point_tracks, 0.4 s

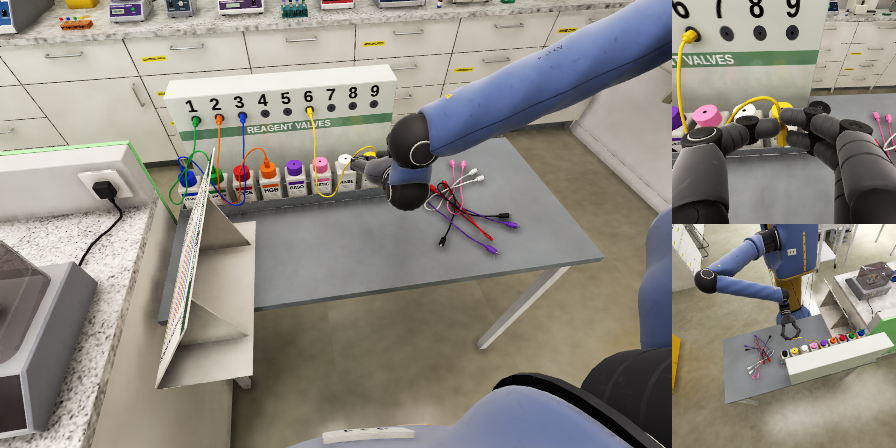R 107 -167 828, -9 -40 91, 100 -2 9, 2, tips 0 -16 158, 15 4 160, -15 13 161. Base. Camera 1507, 0 -64 -77
0: (387.7, 169.9, 0.718)
1: (372.4, 158.5, 0.827)
2: (380.7, 158.4, 0.829)
3: (0.000, -0.016, 0.158)
4: (0.015, 0.004, 0.160)
5: (-0.015, 0.013, 0.161)
base: (0.000, 0.000, 0.000)

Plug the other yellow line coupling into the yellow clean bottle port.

0: (381.7, 161.5, 0.744)
1: (369.9, 137.4, 0.833)
2: (377.5, 137.5, 0.834)
3: (0.000, -0.004, 0.151)
4: (0.015, -0.005, 0.155)
5: (-0.015, 0.002, 0.155)
base: (0.000, 0.000, -0.001)
